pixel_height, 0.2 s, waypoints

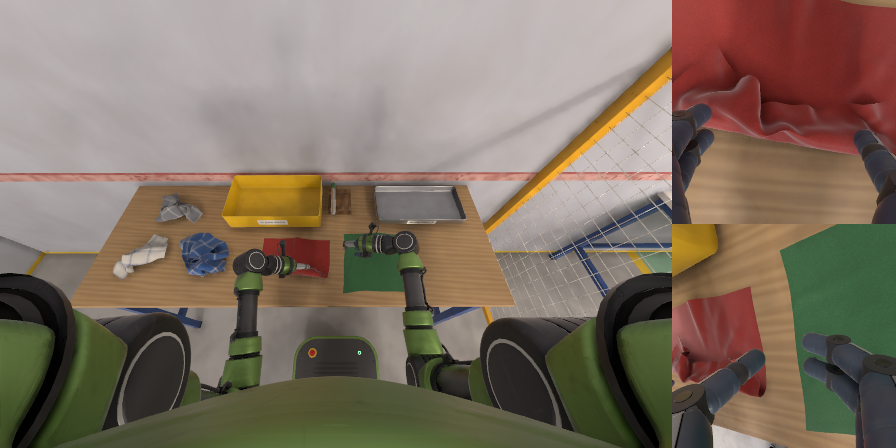R 63 790 374, -41 88 25, 89 44 -9, 30, tips 0 -24 146, 12 23 146, -12 23 146. L -178 823 319, 0 94 34, 100 1 -4, 118, tips 0 68 146, 12 -67 147, -12 -67 147. Base. Head 0 58. Camera 882, 0 85 53, 100 0 0

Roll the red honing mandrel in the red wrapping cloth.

R351249091500500500501t500500500i500500500m500500500 L289264058501507500499t500500500i500500500m500500500
